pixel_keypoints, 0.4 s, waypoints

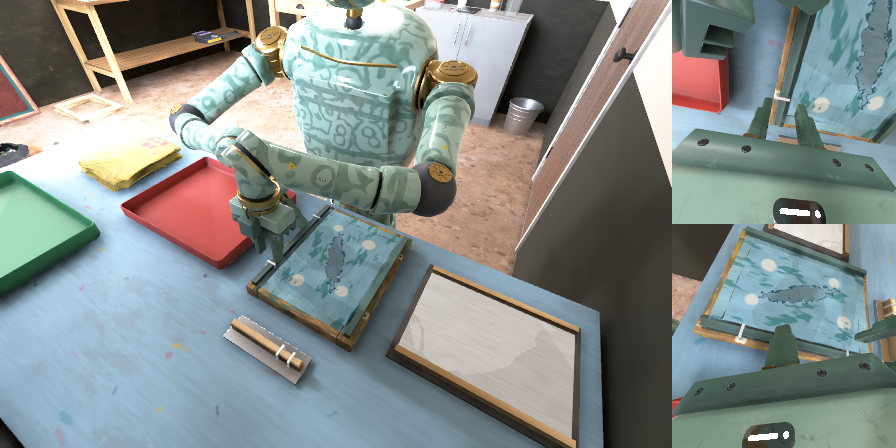R -77 -4 708, 64 75 17, -16 35 -92, 0. L -132 54 627, -2 73 68, 86 36 -36, 33. Base. Camera 1349, 3 -73 -68

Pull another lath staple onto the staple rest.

R430444516466502515464507516 L428487541444561535425545534
